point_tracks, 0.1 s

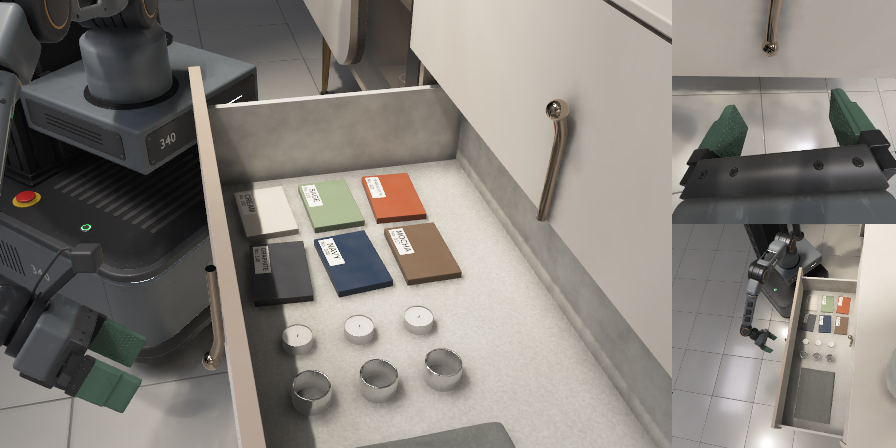R -227 156 739, 82 48 31, 22 25 -95, 94. Camera 969, 1 -80 -60
0: (17.2, 319.4, 0.702)
1: (128.3, 346.0, 0.793)
2: (120.5, 393.2, 0.686)

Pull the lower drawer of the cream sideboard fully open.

0: (5.3, 317.3, 0.697)
1: (118.5, 344.3, 0.788)
2: (109.1, 391.5, 0.681)
